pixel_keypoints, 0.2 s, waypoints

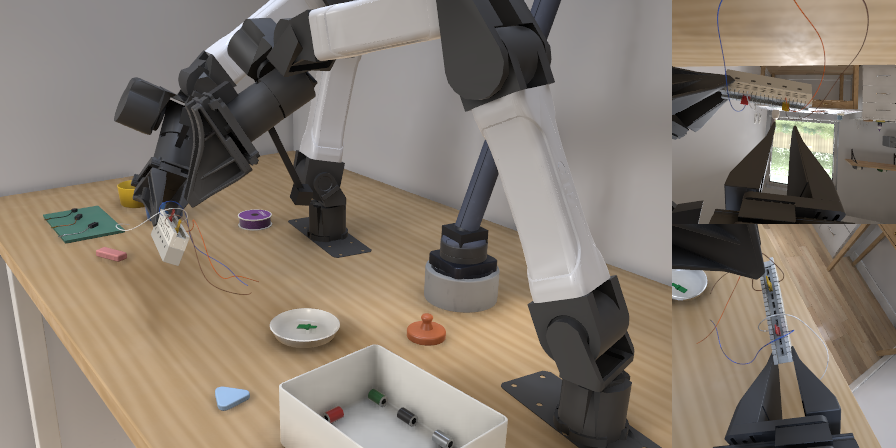R -229 -5 944, -12 90 -43, -86 -31 -40, 19. L -173 -34 865, -79 59 -16, 34 22 -91, 22. Camera 420, 0 -94 -33

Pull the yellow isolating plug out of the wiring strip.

R348380500339498498319488502 L423400492349492494343481494
